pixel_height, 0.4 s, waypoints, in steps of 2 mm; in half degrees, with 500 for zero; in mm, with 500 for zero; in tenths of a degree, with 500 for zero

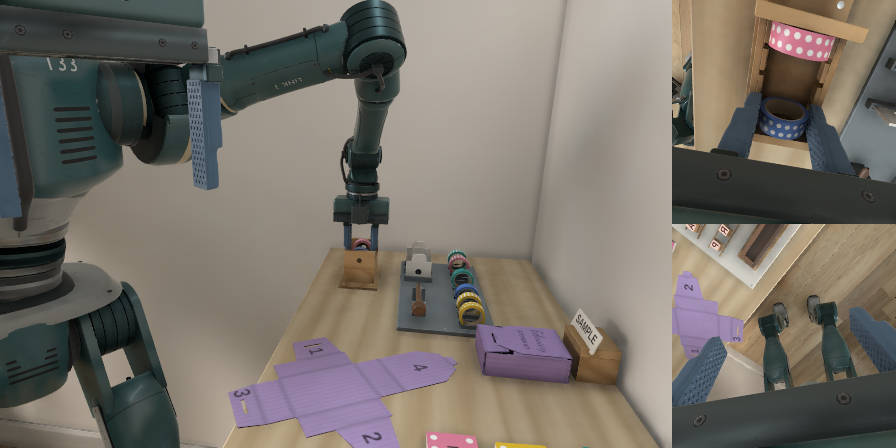R -137 55 292, 0 100 0, -72 0 -70, 110. L 57 324 927, 0 100 0, 99 0 -16, 40. Base. Camera 1186, 0 27 96, 100 -2 0

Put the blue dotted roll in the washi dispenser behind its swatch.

R118180565 L359253431500500500511 B500500500
